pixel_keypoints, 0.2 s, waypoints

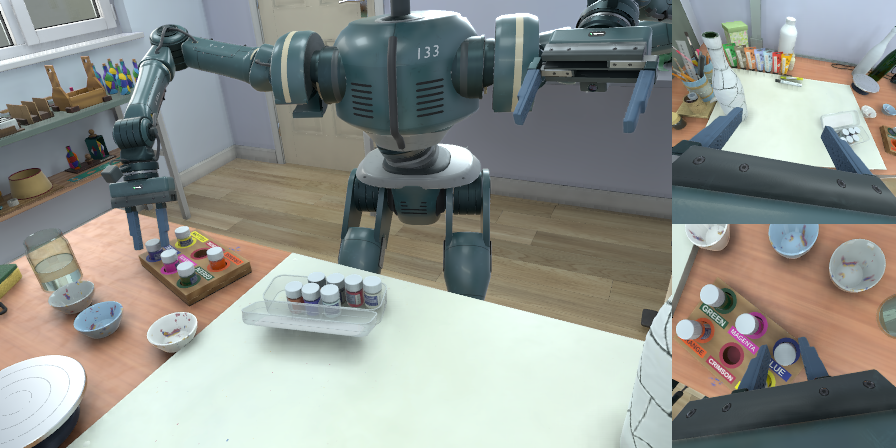R -358 35 959, 13 99 7, -99 13 1, 40. L 278 -127 582, -44 84 -31, -78 -19 59, 110. Base. Camera 501, -11 -87 -48

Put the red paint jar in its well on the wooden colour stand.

R303418488329507488298513488 B500500500
